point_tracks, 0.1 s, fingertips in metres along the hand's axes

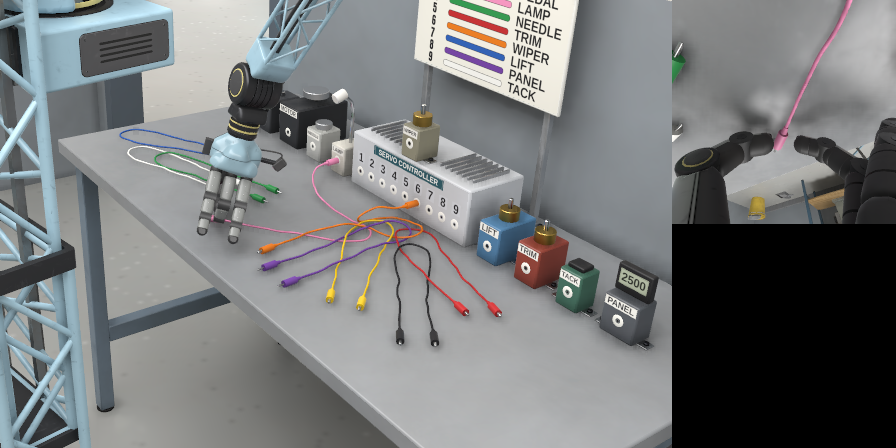R -238 -17 1894, -30 90 32, 9 36 -93, 24, tips 0 -25 158, 30 123 159, 0 22 160, -30 125 156. Camera 866, 4 -89 -45
0: (232.9, 160.0, 1.855)
1: (217.5, 210.8, 1.914)
2: (217.0, 218.5, 1.873)
3 thumb: (0.000, -0.025, 0.158)
4 index: (0.030, 0.123, 0.159)
5 middle: (0.000, 0.022, 0.160)
6 ring: (-0.030, 0.125, 0.156)

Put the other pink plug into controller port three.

0: (232.5, 165.9, 1.860)
1: (217.5, 216.4, 1.920)
2: (216.8, 224.2, 1.880)
3 thumb: (0.000, -0.024, 0.158)
4 index: (0.030, 0.125, 0.156)
6 ring: (-0.030, 0.126, 0.156)
